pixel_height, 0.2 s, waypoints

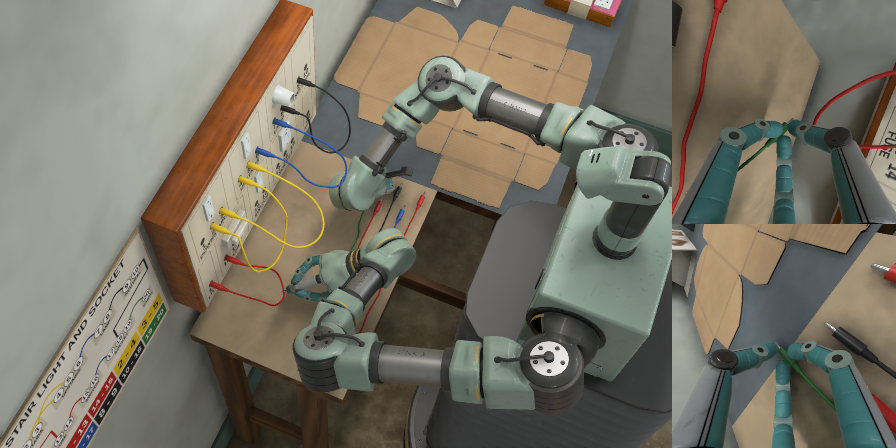R 96 1644 1070, 27 69 67, -26 72 -64, 16, tips 0 -18 146, 13 6 145, -13 6 145. L -82 1597 755, -78 63 1, -54 -65 -53, 8, tips 0 14 147, 10 -5 144, -9 -5 144. Base. Camera 1660, 0 87 49, 100 0 0

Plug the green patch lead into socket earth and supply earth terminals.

R379169014500500500504t500502500i498501500m503501500 L296286064500500500492t500500500i494500497m507501497 B500500500
